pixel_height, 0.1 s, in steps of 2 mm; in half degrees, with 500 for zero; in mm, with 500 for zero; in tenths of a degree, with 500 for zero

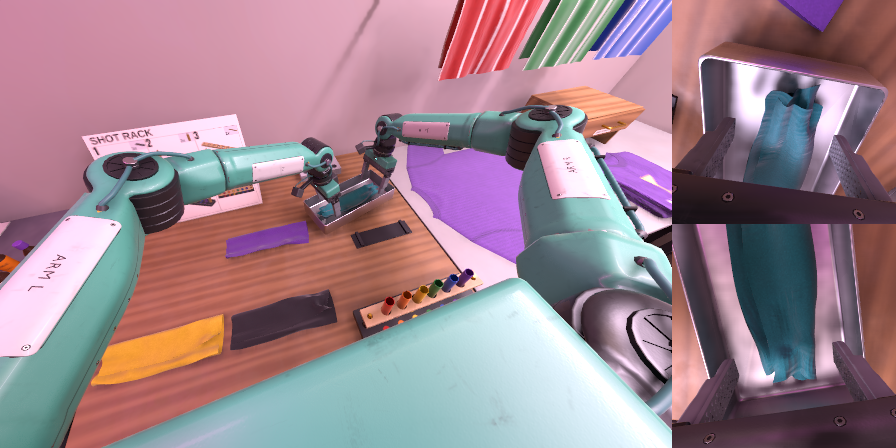R 133 544 644, -16 98 -10, -57 0 82, 88. L -25 542 534, 14 99 10, -58 -1 81, 88. Base. Camera 1416, 0 77 64, 100 0 0

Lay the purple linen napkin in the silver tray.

R372181437500500500466 L327203438500500500466 B500500500
